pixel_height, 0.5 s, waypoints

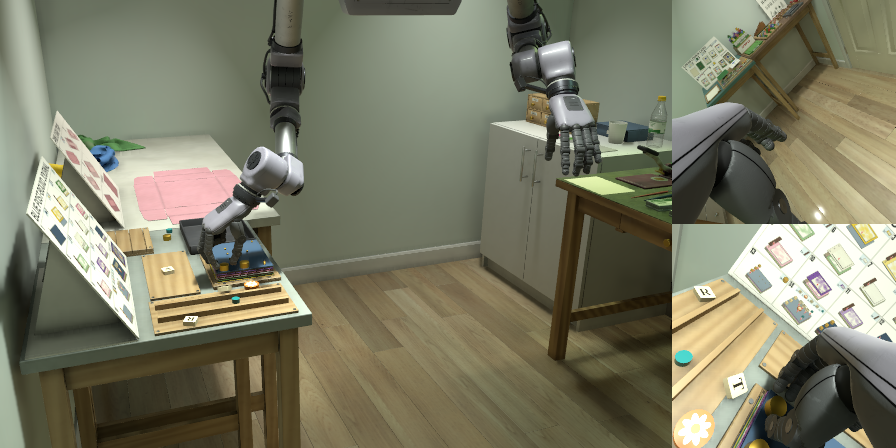R -243 546 1298, 0 100 2, -93 0 -38, 22, tips 15 28 124, 22 66 125, 5 66 124, -11 41 61, -27 38 56. L 466 329 1313, 0 100 0, -8 0 100, 96, tips 15 12 123, 26 -105 124, 5 -106 125, -16 -106 122, -40 -102 103. Base. Camera 595, 0 33 94, 100 0 0

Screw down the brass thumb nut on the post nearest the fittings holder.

R224259050499388499502t500499501i500500500m500500501r500499504l500499503 L559161266500500500500 B500500500
